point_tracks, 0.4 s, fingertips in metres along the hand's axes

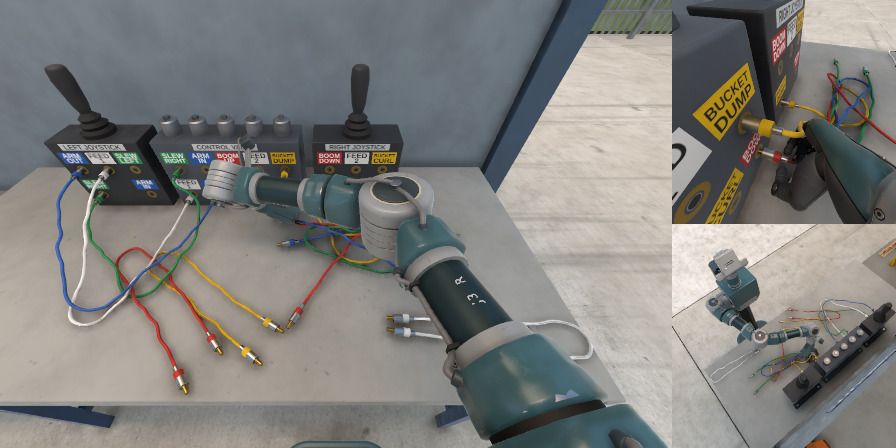R -130 -46 698, -15 17 97, 98 12 13, 9, tips 17 30 107, 18 64 108, 6 43 74, -10 40 66, -22 39 58. Base. Head 0 47. Camera 515, 0 -68 -73
0: (284.2, 193.3, 0.581)
1: (280.7, 205.2, 0.697)
2: (291.6, 206.5, 0.700)
3 thumb: (0.017, 0.030, 0.107)
4 index: (0.018, 0.064, 0.108)
5 middle: (0.006, 0.043, 0.074)
6 ring: (-0.010, 0.040, 0.066)
7 little: (-0.022, 0.039, 0.058)
base: (0.000, 0.000, 0.000)
head: (0.000, 0.821)

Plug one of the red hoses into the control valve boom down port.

0: (284.3, 194.1, 0.583)
1: (280.9, 205.8, 0.699)
2: (291.4, 207.1, 0.702)
3 thumb: (0.017, 0.031, 0.106)
4 index: (0.017, 0.064, 0.108)
5 middle: (0.006, 0.044, 0.074)
6 ring: (-0.010, 0.040, 0.069)
7 little: (-0.021, 0.039, 0.059)
